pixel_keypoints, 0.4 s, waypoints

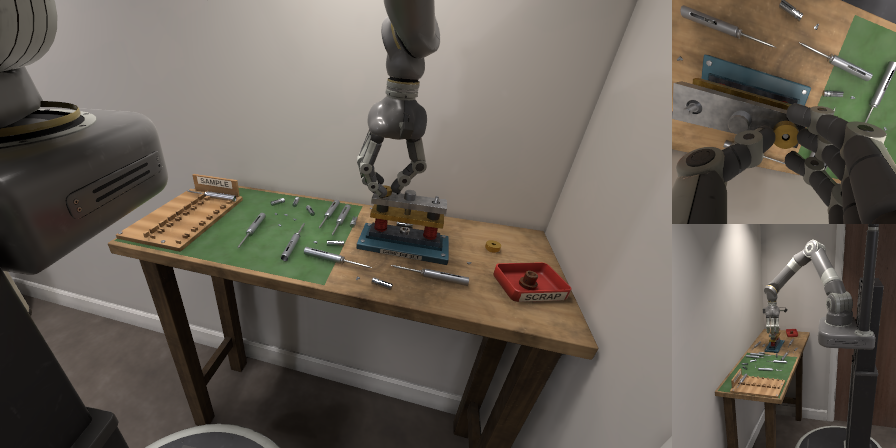R 108 -87 714, -7 86 51, -100 -8 -1, 24, tips 0 -22 174, 30 11 175, 0 25 178, -30 13 175. Base. Camera 1254, 2 -86 -51

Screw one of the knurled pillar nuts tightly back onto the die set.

R558355496554443489543436513t500517494i500498500m500481494r500498500 B500500500
